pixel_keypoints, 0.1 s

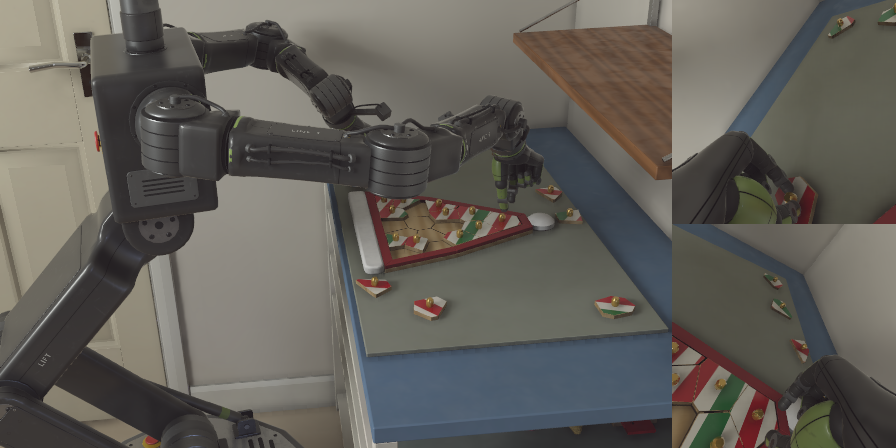R 315 -43 1606, 4 90 44, 50 -40 77, 12, tips 15 28 124, 15 66 125, 6 43 70, -10 40 63, -22 40 56. L 54 -111 1838, 4 90 44, -42 42 -81, 1, tips 15 -34 124, 16 -56 126, 7 -43 72, -10 -41 63, -21 -39 58. Base. Camera 757, -4 -90 -44

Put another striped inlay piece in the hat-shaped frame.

R684380482677476484683468481t500500500i500500500m501501503r500500501l500500502 L524323491524406493527403490t502485495i503514494m500500497r500500497l501499497 B500500500
